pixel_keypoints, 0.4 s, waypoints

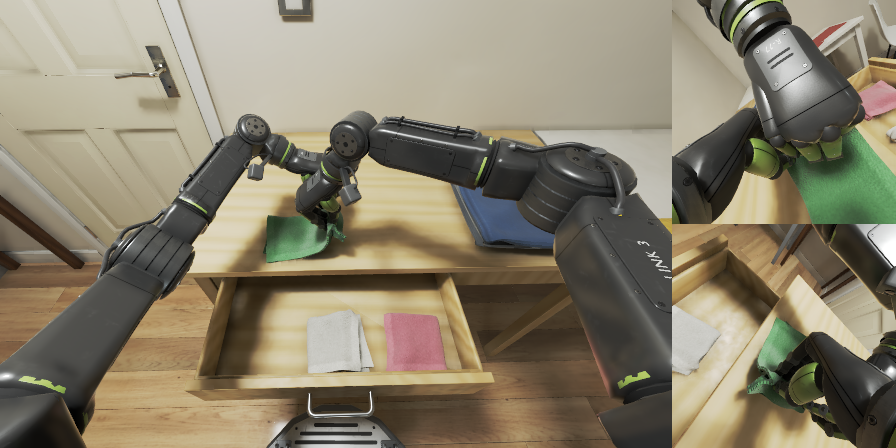R -25 1 606, 23 58 78, -97 16 17, 2, tips 14 29 124, 21 47 124, 3 47 125, -12 47 121, -28 49 109. L -11 -59 653, 31 67 67, -95 22 22, 2, tips 16 -33 124, 22 -51 126, 2 -49 127, -13 -46 122, -27 -49 109. Base. Head 0 49. Camera 1346, 0 -66 -75

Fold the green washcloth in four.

R481462543505511534498512534t506536484i497481490m502490494r500500500l500500500 L487415538504474530510472531t504463482i496522488m504512493r500500500l500500500 B500500500 E500500
